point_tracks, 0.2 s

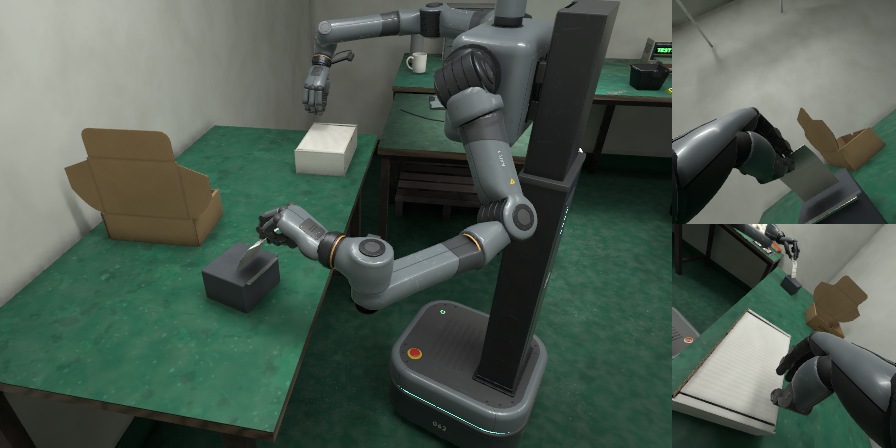R -52 -384 1564, 2 85 52, -36 49 -79, 21, tips 17 28 124, 25 65 125, 6 65 125, -14 65 121. L -124 19 888, -71 26 65, 50 84 21, 0, tips 17 -38 123, 24 -51 125, 6 -52 124, -13 -42 58. Base. Camera 662, -2 -84 -54
0: (318.3, 71.2, 1.501)
1: (321.9, 106.1, 1.580)
2: (317.2, 109.8, 1.548)
3: (0.017, 0.028, 0.124)
4: (0.025, 0.065, 0.125)
5: (0.006, 0.065, 0.125)
6: (-0.014, 0.065, 0.121)
10: (312.6, 216.4, 0.810)
11: (272.0, 237.7, 0.890)
12: (266.5, 228.8, 0.885)
13: (0.017, -0.038, 0.123)
14: (0.024, -0.051, 0.125)
15: (0.006, -0.052, 0.124)
16: (-0.013, -0.042, 0.058)
base: (0.000, 0.000, 0.000)

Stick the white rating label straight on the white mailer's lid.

0: (318.3, 71.2, 1.501)
1: (321.9, 106.2, 1.580)
2: (317.2, 109.8, 1.548)
3: (0.017, 0.029, 0.123)
6: (-0.015, 0.065, 0.121)
10: (312.8, 213.3, 0.806)
11: (271.9, 234.7, 0.886)
12: (266.4, 225.8, 0.882)
13: (0.017, -0.043, 0.122)
14: (0.023, -0.048, 0.123)
15: (0.006, -0.050, 0.124)
